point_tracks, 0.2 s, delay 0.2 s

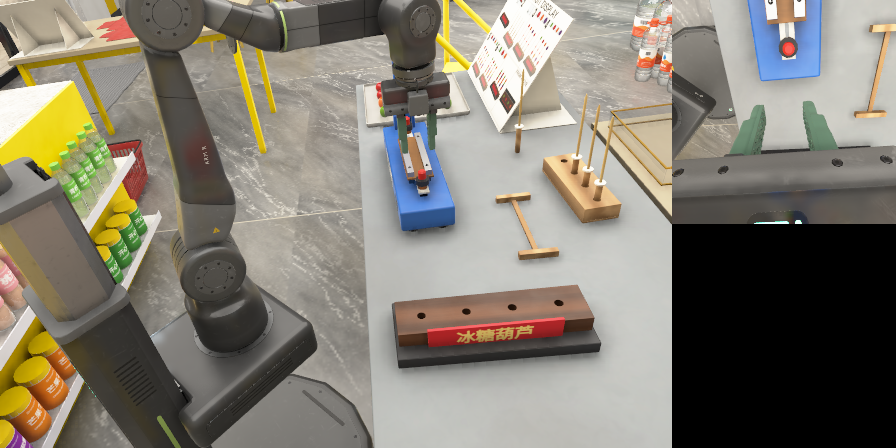R 149 -147 925, 15 78 60, 99 -13 -8, 38. Base. Camera 664, -15 -79 -60
0: (413.2, 79.8, 0.853)
1: (401.1, 144.9, 0.927)
2: (432.8, 140.4, 0.923)
base: (0.000, 0.000, 0.000)

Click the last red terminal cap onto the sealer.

0: (410.5, 74.1, 0.799)
1: (397.8, 143.7, 0.874)
2: (431.5, 139.0, 0.869)
